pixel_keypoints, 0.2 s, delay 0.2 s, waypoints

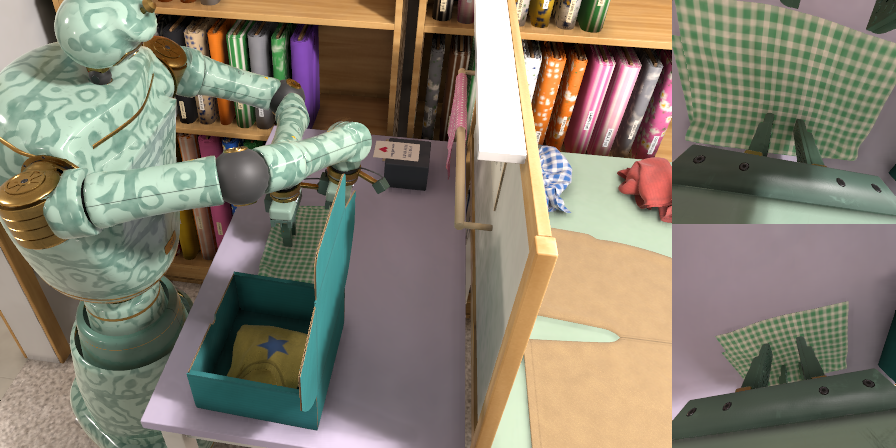R -1 -8 1304, -12 74 67, -16 65 -74, 35. L -106 27 1361, 3 75 66, -16 65 -74, 29. Base. Camera 944, 0 -75 -66

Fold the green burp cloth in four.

R505429500 L449455500451527500455507500 B499500500
